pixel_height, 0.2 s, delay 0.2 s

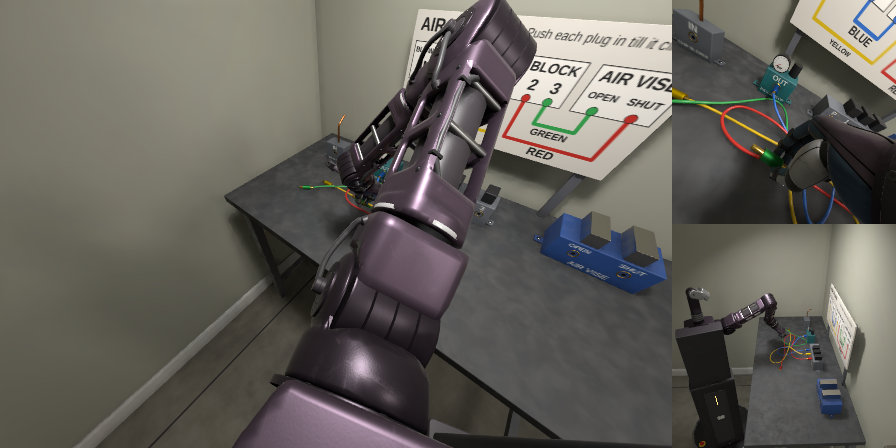R 79 453 498, -13 99 9, 76 4 65, 9, tips 13 27 104, 20 50 105, 5 48 105, -9 36 47, -19 35 43. Base. Head -71 48. Camera 532, 0 74 67, 100 0 0

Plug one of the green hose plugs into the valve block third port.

R382208077498535500491t502517494i498492497m500493496r500500500l500500500 B500500500
